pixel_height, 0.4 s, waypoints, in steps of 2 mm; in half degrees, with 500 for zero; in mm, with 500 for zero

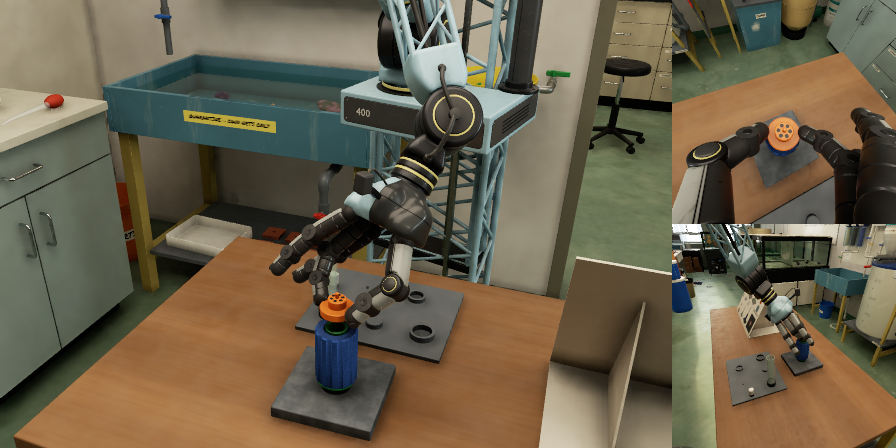R 8 460 688, -52 73 -45, -68 -2 74, 38, tips 0 -32 175, 30 96 176, 0 29 178, -30 107 171. Camera 1477, 0 45 89, 100 0 0

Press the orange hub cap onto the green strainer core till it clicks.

R339300508500500500485t500525491i500500500m500460483r500502499
